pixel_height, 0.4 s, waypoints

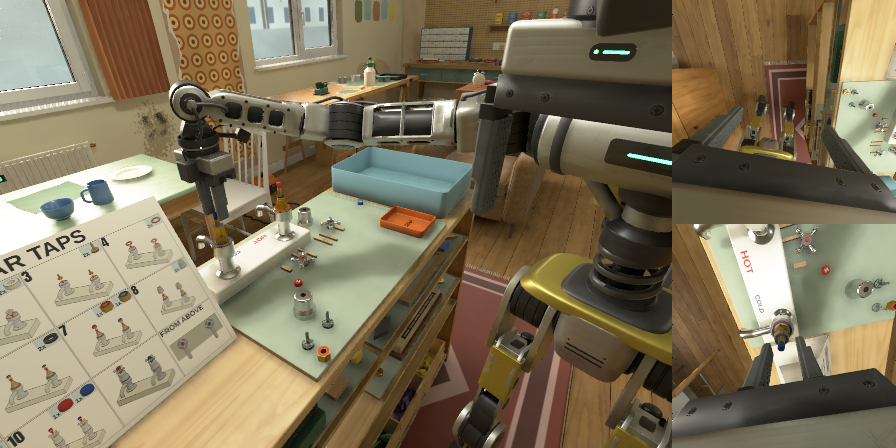R -249 311 607, 0 100 0, 81 0 -58, 32. L 151 123 202, 0 100 0, -63 0 78, 110. Base. Camera 513, -2 50 87, 100 4 0

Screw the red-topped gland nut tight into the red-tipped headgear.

R234220206500446501500 L566225390 B500500500
